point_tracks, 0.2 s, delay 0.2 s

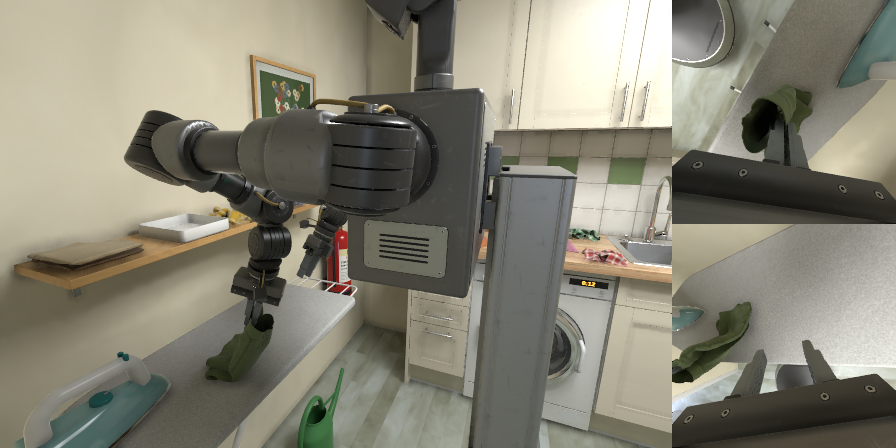R -96 152 1099, -44 90 4, 31 11 95, 51. L -200 226 834, -28 89 35, -96 -29 -2, 4. Base. Camera 1451, -1 -97 -23
0: (320.8, 237.2, 1.094)
1: (299.4, 272.2, 1.066)
2: (308.3, 271.7, 1.132)
10: (260.4, 276.1, 0.791)
11: (245.1, 317.6, 0.833)
12: (254.8, 320.5, 0.834)
base: (0.000, 0.000, 0.000)

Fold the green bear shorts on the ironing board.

0: (320.7, 237.3, 1.094)
1: (299.3, 272.3, 1.065)
2: (308.2, 271.7, 1.132)
10: (274.1, 286.3, 0.779)
11: (258.1, 326.7, 0.824)
12: (265.5, 330.5, 0.821)
